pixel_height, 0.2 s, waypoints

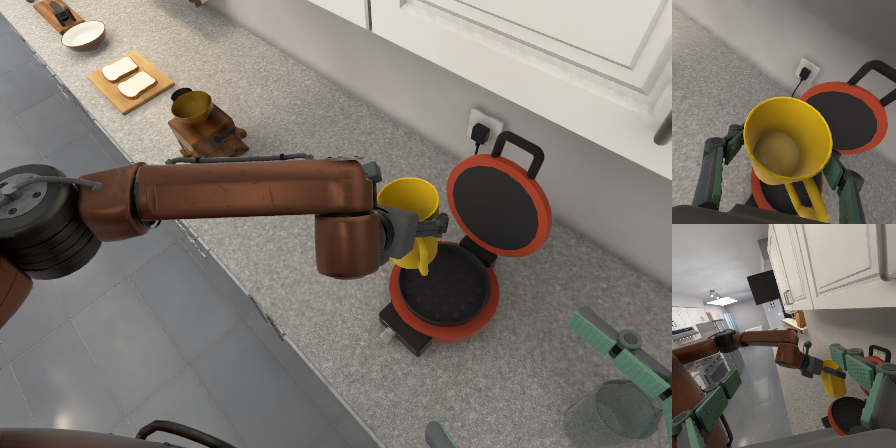R 88 353 100, -54 7 84, 84 3 54, 138. L 51 629 447, 35 69 63, 91 -9 -41, 100. Camera 882, -10 82 57, 99 12 0

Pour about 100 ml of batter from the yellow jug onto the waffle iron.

R505367529 L440239245497512496490
